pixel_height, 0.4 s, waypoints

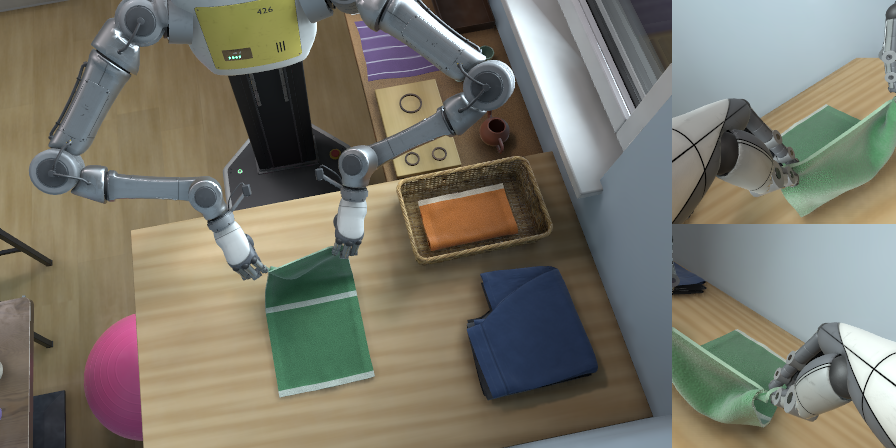R -240 1376 451, 26 95 -17, 34 -25 -90, 0, tips 18 47 133, 26 59 137, 6 53 133, -11 51 131. L -44 1376 496, -18 96 -24, -2 24 97, 0, tips 17 -42 135, 26 -55 136, 6 -55 137, -11 -51 132. Base. Camera 1534, -3 92 38, 100 4 0

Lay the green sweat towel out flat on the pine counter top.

R259241061518497516500t501512494i497488495m500500500 L332226057521504492500t503480492i496512495m500508496 B500500500
